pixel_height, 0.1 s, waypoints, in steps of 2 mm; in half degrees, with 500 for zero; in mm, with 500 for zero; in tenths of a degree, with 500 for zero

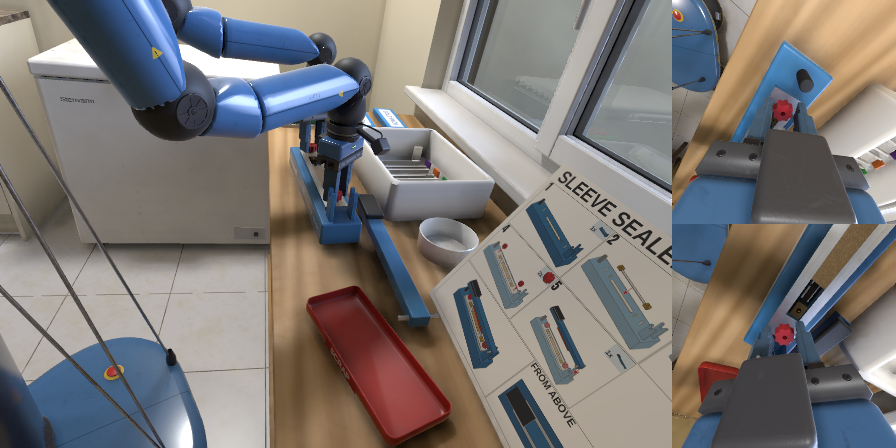R 45 389 715, 0 100 0, 52 0 86, 33. L -17 389 952, 0 100 0, 80 0 59, 33. Base. Camera 1255, 6 54 84, 99 -11 0

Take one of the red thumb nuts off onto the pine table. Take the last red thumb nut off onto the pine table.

R335191433500555500500 L311144433500555500500 B500500500
